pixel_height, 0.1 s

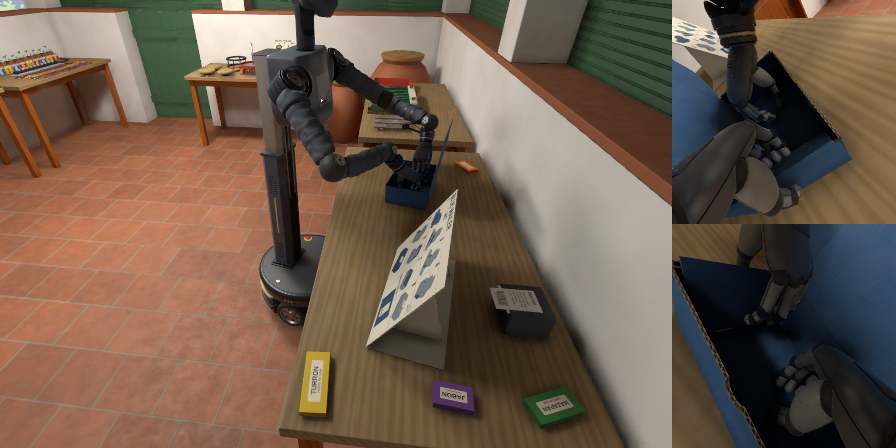R 302 762 1332, -1 100 0, 99 1 13, 23, tips 15 27 125, 21 64 125, 4 65 125, -13 65 121, -28 68 109. L 363 736 1459, 3 100 7, 36 -8 93, 38, tips 15 -21 124, 21 -74 125, 4 -75 125, -13 -72 122, -28 -74 109. Base. Camera 780, 0 57 82, 100 0 0

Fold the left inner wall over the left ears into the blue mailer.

R406193006500500500485t502507499i500501500m499500500r500500500l500500500 L416173038507501498486t501490498i500506499m500503499r500503500l500503500 B500500500
